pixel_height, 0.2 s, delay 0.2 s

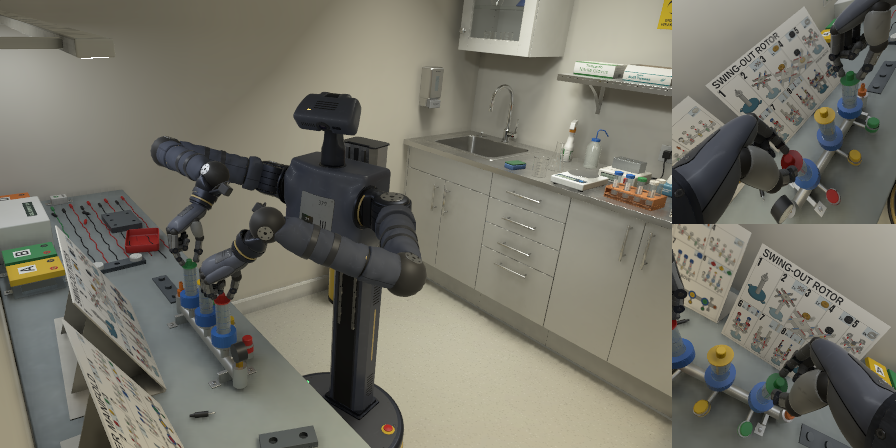R -345 591 1190, 13 98 -16, -81 1 -59, 10, tips 15 29 125, 15 65 126, 7 43 75, -10 40 66, -21 39 59. L -230 591 1021, -2 98 21, 99 0 10, 10, tips 15 -29 124, 15 -64 126, 6 -43 75, -10 -40 67, -22 -39 60. Base. Camera 793, 1 38 93, 100 -4 0

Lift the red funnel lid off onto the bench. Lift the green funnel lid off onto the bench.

R188258202500500500491t500508500i501491500m500500500r500500500l500500500 L220293203500501500491t500492500i501508500m500501500r500499500l500500500 B500500500
